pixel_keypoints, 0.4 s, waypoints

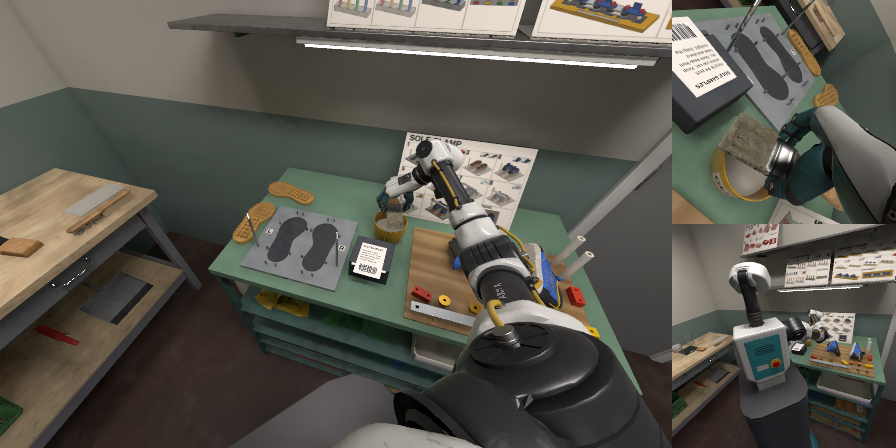R 190 -50 811, 4 59 80, -100 -4 8, 45, tips 15 16 124, 24 76 125, 6 76 126, -10 43 56, -22 42 51. Base. Head -30 45. Camera 670, 0 -70 -71

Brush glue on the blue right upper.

R562443456567461484552458490t503530492i499484497m499484496r500500500l500500500 B500500500 E501500
